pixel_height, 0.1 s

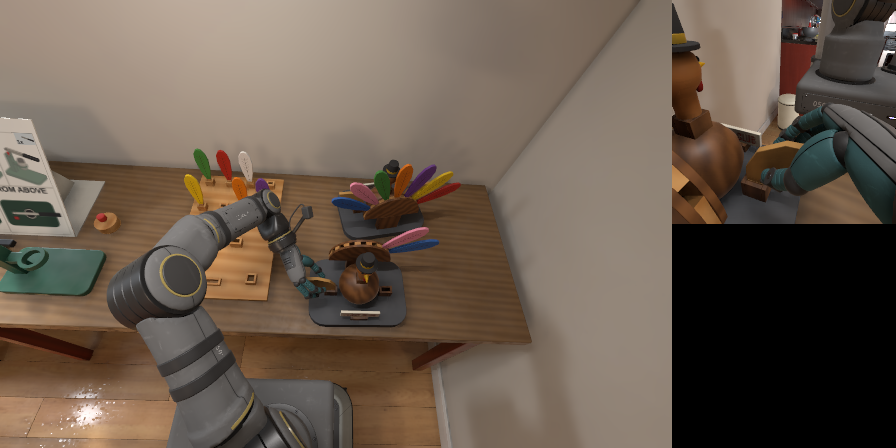R 8 681 269, 68 73 -9, -5 -8 -100, 23, tips 12 22 105, 18 57 105, 3 57 105. Base. Camera 770, 5 85 53, 100 -6 0

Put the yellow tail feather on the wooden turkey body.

R318279101500500500499t500500500i500500500m500500500 B500500500
